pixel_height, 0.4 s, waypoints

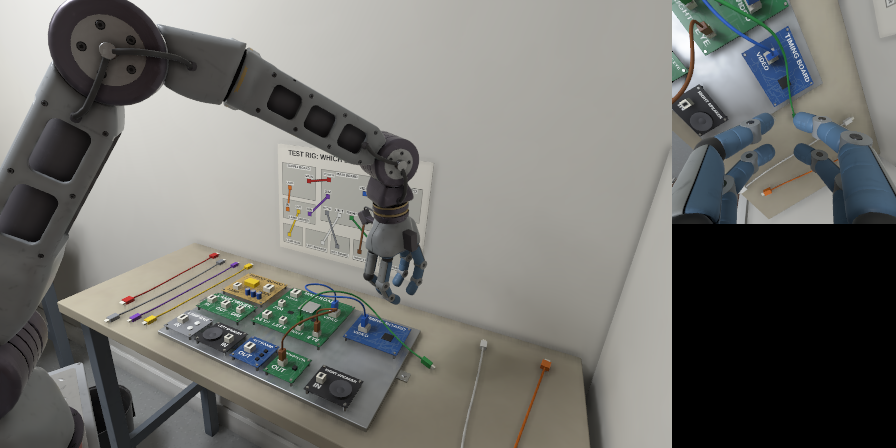R 123 358 619, 15 98 11, 81 -19 55, 19, tips 19 -17 147, 18 18 147, -18 18 147, -18 -18 147. Base. Camera 531, 1 35 94, 100 -3 0

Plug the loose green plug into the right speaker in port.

R440335077480443511499t500501499i500500500m500501500r500500500 B500500500
